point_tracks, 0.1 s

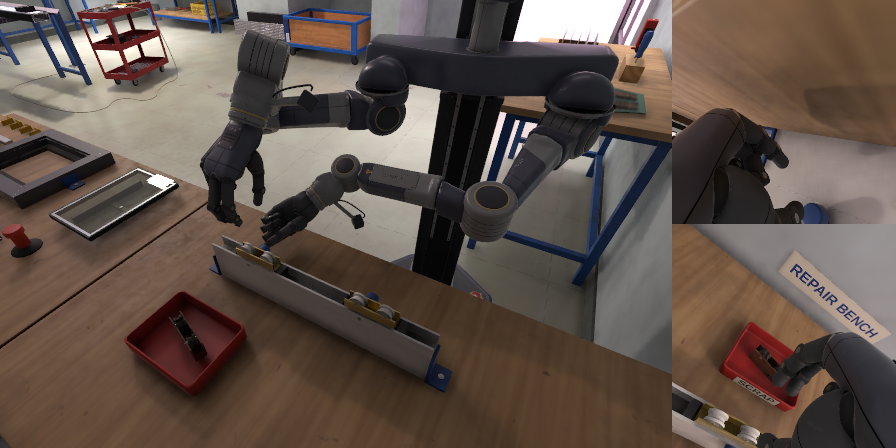R -152 -27 596, 3 77 64, -53 55 -64, 42, tips 15 18 124, 24 76 125, 6 76 125, -10 40 66, -21 39 60. L -143 44 745, -54 53 -66, 59 -32 -74, 18, tips 13 -26 123, 15 -75 126, 6 -44 75, -10 -40 66, -22 -39 60. Base. Camera 575, -2 -76 -65
0: (229.0, 141.9, 0.519)
1: (257.1, 197.7, 0.616)
2: (231.4, 217.1, 0.576)
3: (0.015, 0.018, 0.124)
4: (0.024, 0.076, 0.125)
5: (0.006, 0.076, 0.125)
6: (-0.010, 0.040, 0.066)
7: (-0.021, 0.039, 0.060)
10: (301.5, 214.7, 0.823)
11: (271.3, 241.3, 0.730)
12: (263.2, 246.2, 0.759)
13: (0.013, -0.026, 0.123)
14: (0.015, -0.075, 0.126)
15: (0.006, -0.044, 0.075)
16: (-0.010, -0.040, 0.066)
17: (-0.022, -0.039, 0.060)
base: (0.000, 0.000, 0.000)

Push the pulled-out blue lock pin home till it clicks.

0: (231.2, 122.8, 0.509)
1: (259.5, 182.5, 0.606)
2: (232.8, 201.5, 0.565)
3: (0.015, 0.017, 0.124)
10: (310.9, 202.0, 0.841)
11: (283.0, 226.0, 0.746)
12: (273.3, 232.3, 0.780)
13: (0.014, -0.019, 0.124)
14: (0.015, -0.076, 0.125)
17: (-0.021, -0.039, 0.060)
